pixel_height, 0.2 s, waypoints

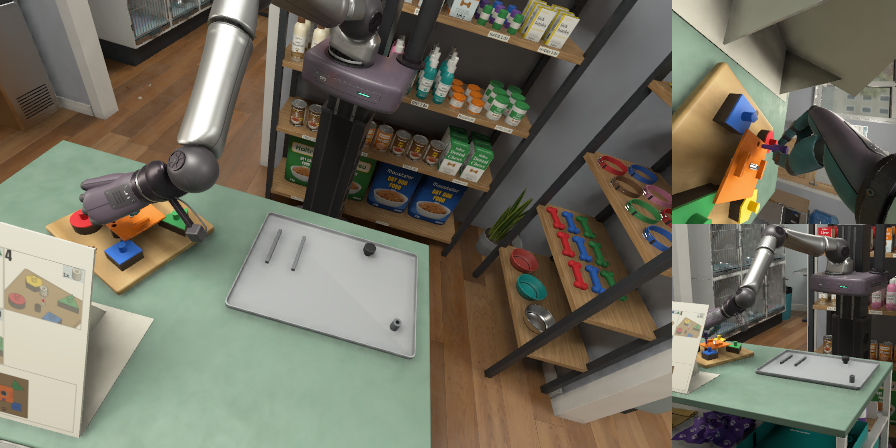R -328 533 450, -48 71 52, -73 0 -68, 3, tips 16 33 124, 16 58 126, 7 45 65, -10 42 58, -22 41 52. Base. Camera 633, 15 72 68, 98 -21 0

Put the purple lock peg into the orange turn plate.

R107210100500500500497t501506498i501493498m500500501r500499501l500499501 B500500500
